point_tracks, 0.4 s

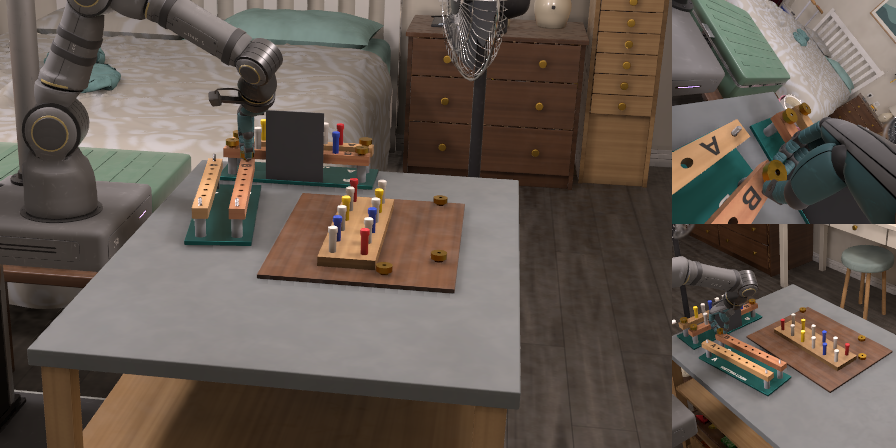R -163 -133 2054, -2 94 34, -16 -34 93, 17, tips 12 24 104, 18 55 105, 4 53 105. Base. Camera 662, 2 -94 -34
0: (245.7, 86.4, 2.013)
1: (247.2, 153.6, 2.037)
2: (245.4, 147.9, 2.071)
3: (0.012, 0.024, 0.104)
4: (0.018, 0.055, 0.105)
5: (0.004, 0.053, 0.105)
base: (0.000, 0.000, 0.000)

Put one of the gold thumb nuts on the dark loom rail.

0: (246.2, 86.7, 2.013)
1: (243.5, 152.4, 2.045)
2: (249.6, 149.4, 2.064)
3: (0.014, 0.035, 0.101)
4: (0.018, 0.048, 0.103)
5: (0.004, 0.050, 0.104)
